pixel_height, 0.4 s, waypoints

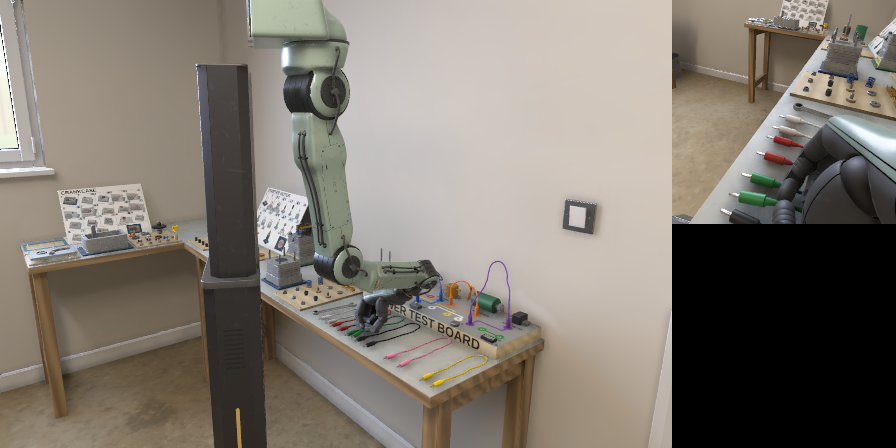R 87 667 1365, -37 88 -28, -60 0 80, 0, tips 22 45 129, 25 63 132, 8 52 90, -14 48 79. Base. Camera 671, 0 23 97, 100 0 0

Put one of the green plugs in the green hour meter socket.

R363326017500500500500t501510495i502491495m500500493r500500494 B500500500
